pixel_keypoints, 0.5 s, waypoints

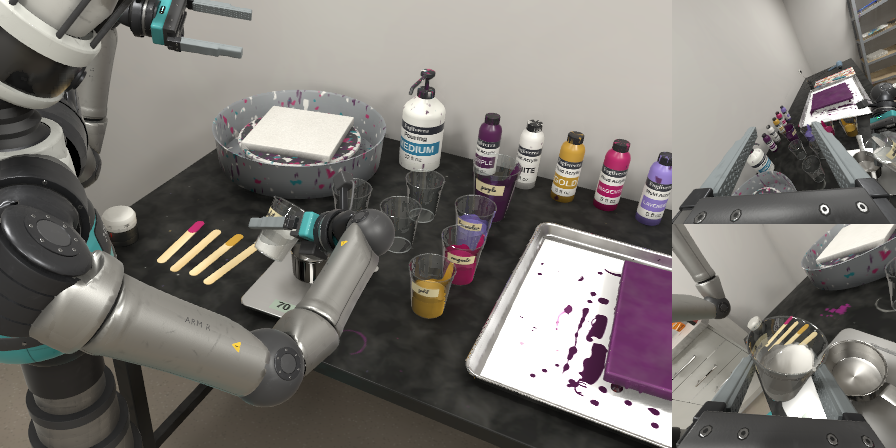R -104 12 1166, -67 -1 74, 70 33 63, 64. L -160 -318 1163, 99 16 5, -11 84 -54, 80. Camera 783, 2 -83 -56

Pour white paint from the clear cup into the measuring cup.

R486509504424486509455526500 L332195500
